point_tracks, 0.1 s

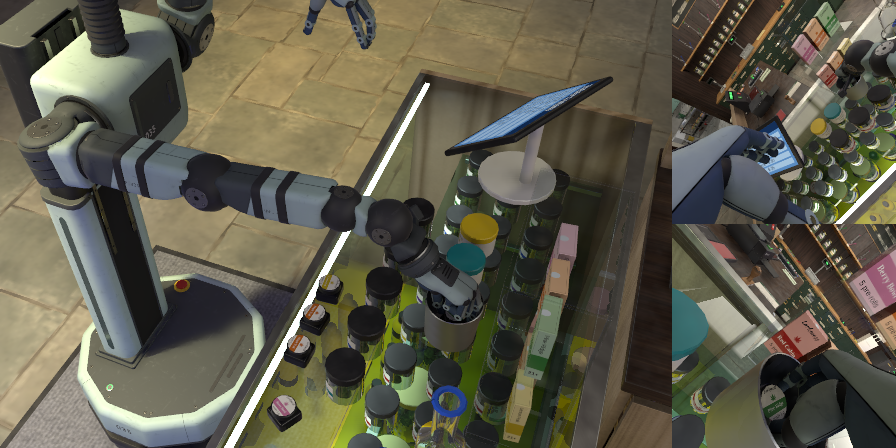R 190 140 1146, 13 73 67, 88 23 -41, 22, tips 13 14 105, 13 61 106, 5 38 53, -8 37 46. L 1 -301 1162, 0 69 72, -93 -27 26, 81, tips 13 10 103, 18 -89 104, 3 -89 105, -11 -90 102. Camera 975, 0 -69 -72
0: (454.7, 259.0, 1.066)
1: (443.1, 308.5, 1.155)
2: (468.8, 315.9, 1.138)
3: (0.013, 0.014, 0.105)
4: (0.013, 0.061, 0.106)
5: (0.005, 0.038, 0.053)
6: (-0.008, 0.037, 0.046)
10: (335.4, -37.2, 1.075)
11: (306.6, 28.0, 1.175)
12: (365.2, 40.8, 1.149)
13: (0.013, 0.010, 0.103)
14: (0.018, -0.089, 0.104)
15: (0.003, -0.089, 0.105)
16: (-0.011, -0.090, 0.102)

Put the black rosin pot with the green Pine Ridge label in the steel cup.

0: (454.4, 259.1, 1.065)
1: (442.9, 308.6, 1.154)
2: (468.9, 316.1, 1.137)
3: (0.014, 0.014, 0.104)
4: (0.013, 0.062, 0.106)
10: (335.3, -37.8, 1.075)
11: (306.5, 27.5, 1.175)
12: (365.0, 40.3, 1.148)
